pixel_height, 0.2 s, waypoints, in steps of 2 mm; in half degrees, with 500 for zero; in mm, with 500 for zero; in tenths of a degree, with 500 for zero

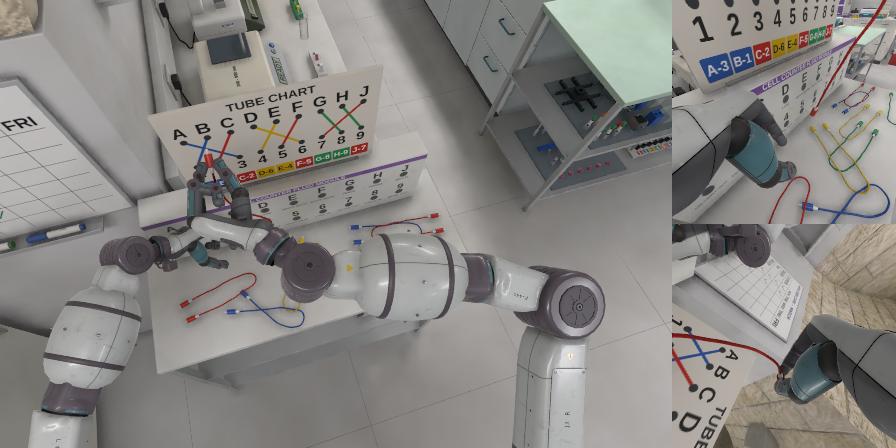R -217 579 388, -26 -16 95, -96 -5 -27, 0, tips 21 44 153, 24 72 155, 9 55 79. L -283 959 384, 47 87 -12, -28 1 -96, 17, tips 21 -32 153, 23 -84 155, 9 -55 93. Base. Camera 2002, 0 90 44, 100 0 0

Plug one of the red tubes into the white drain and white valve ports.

R208165717502497499500t501512496i502488496m500501501 L227252522497498498501t500500500i500499500m499500500 B500500500
